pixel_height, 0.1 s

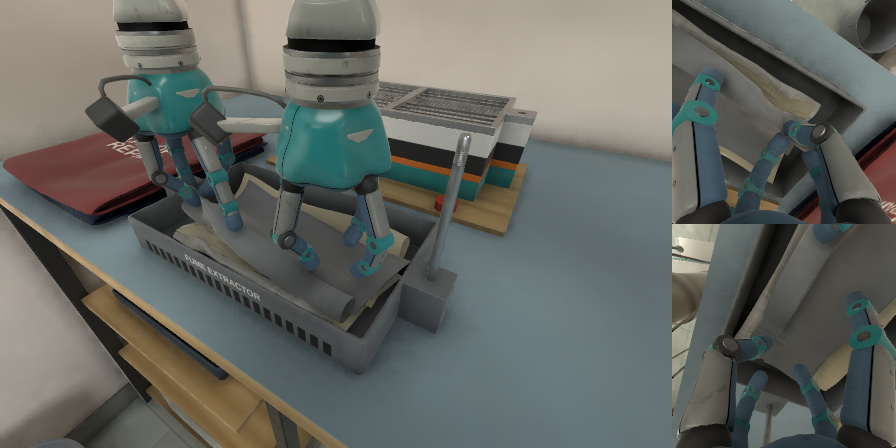R -3 176 214, 0 100 1, 75 0 66, 31, tips 0 -23 123, 75 0 122, 0 21 123, -33 0 123. L -149 173 302, 0 100 -1, -74 0 -67, 0, tips 0 9 124, 75 0 122, 0 -3 117, -36 0 123. Base. Head 12 36. Camera 238, 0 58 81, 100 0 0

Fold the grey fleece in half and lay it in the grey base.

R332243063500498500501t500500500i500500500m500501500r500500500 L201190067t500492496i501500500m500510493r500500500 B500500500
